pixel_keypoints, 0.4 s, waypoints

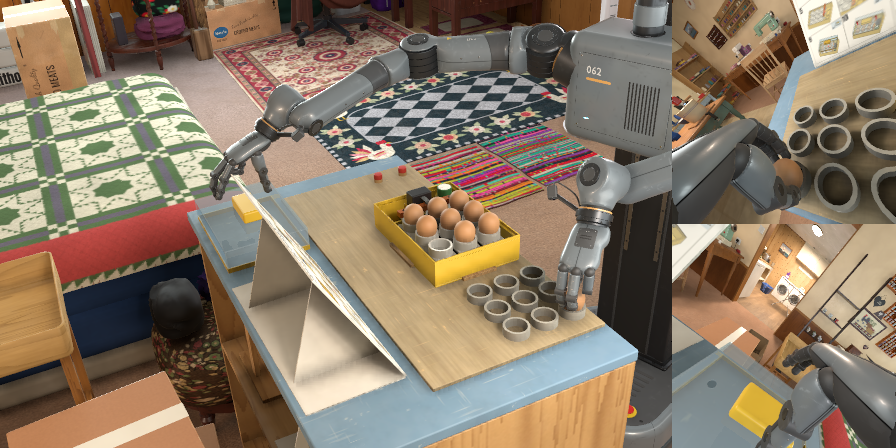R -214 -78 1733, -8 89 45, -92 12 -39, 96, tips 17 -13 122, 29 106 123, 6 107 125, -13 40 67. L 440 131 1412, 10 86 51, 48 -49 73, 36, tips 17 -19 124, 26 -71 124, 6 -73 125, -13 -41 61. Base. Camera 1704, -9 -85 -51

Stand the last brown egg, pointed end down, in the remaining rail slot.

R408375500t500500500i500500500m500500500r500500500 L737516497735588494730606501t500492499i500503500m500505498r500499496 B500500500
